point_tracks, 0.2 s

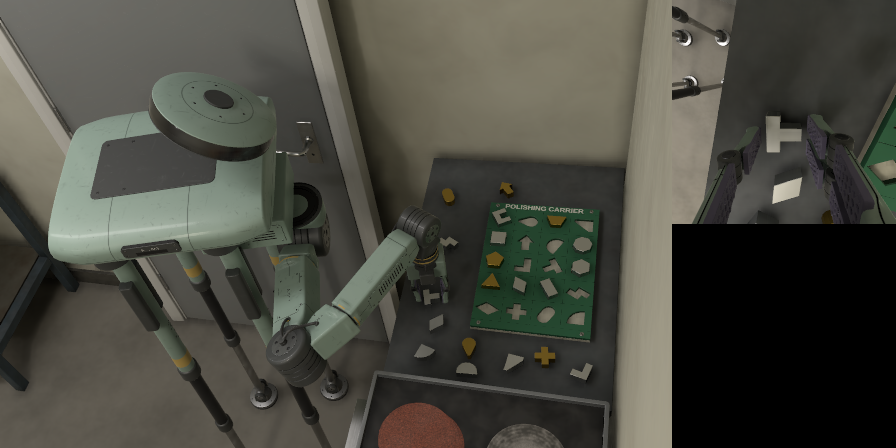R 217 156 1842, 19 62 76, 98 -14 -13, 46. Base. Camera 1578, -19 -62 -76
0: (424.4, 260.9, 1.751)
1: (415.6, 293.3, 1.847)
2: (444.4, 289.6, 1.838)
base: (0.000, 0.000, 0.000)

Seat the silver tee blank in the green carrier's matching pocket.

0: (424.7, 262.2, 1.755)
1: (415.9, 294.6, 1.850)
2: (444.6, 290.8, 1.842)
